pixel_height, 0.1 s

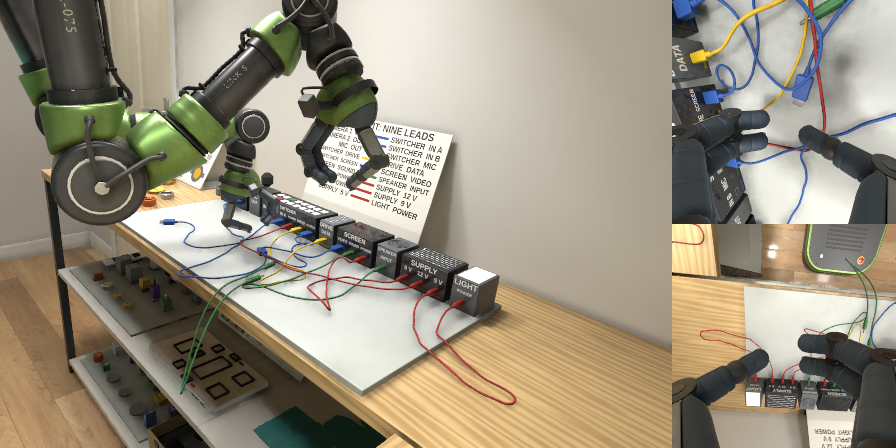R 16 170 658, -1 100 0, -82 -1 58, 25, tips 0 -22 130, 12 20 131, -12 21 131. L -152 382 1042, 36 92 14, -81 38 -45, 26, tips 0 22 129, 12 -21 131, -12 -21 131. Base. Camera 447, 2 33 95, 100 -7 0

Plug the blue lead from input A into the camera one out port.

R338186277500500500499t500500500i500500500m500500500 L257234046499506508501t500500500i500500500m500501500 B500500500
